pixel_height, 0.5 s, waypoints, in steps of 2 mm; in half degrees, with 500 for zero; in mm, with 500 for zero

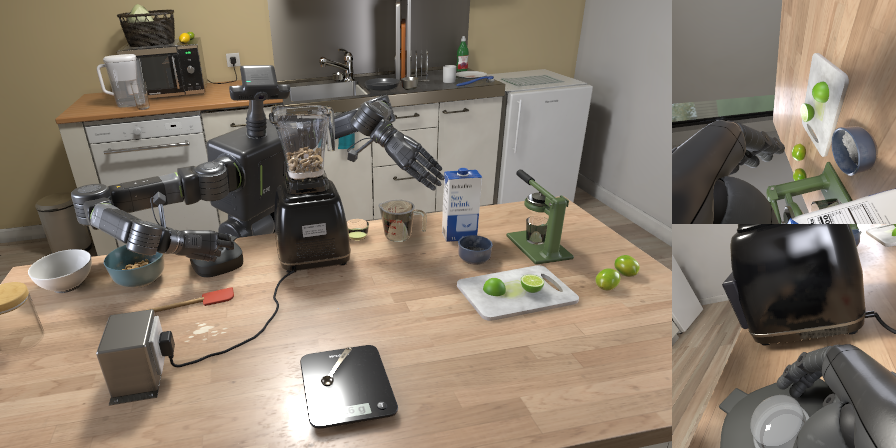R -370 668 1223, 2 64 77, 100 0 -3, 68, tips 15 6 124, 23 88 126, 6 88 125, -10 40 66, -21 39 60. L 213 524 1279, 74 67 11, -15 0 99, 96, tips 16 12 123, 21 -104 125, 4 -106 126, -13 -107 122, -27 -102 104. Camera 1628, -2 45 89, 100 5 0

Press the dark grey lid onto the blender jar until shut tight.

R212244480499500499486t500507500i500495500m500491500r499500500l500500501 L425176552500501500500t500500501i500498500m500500500r500500500l499497498
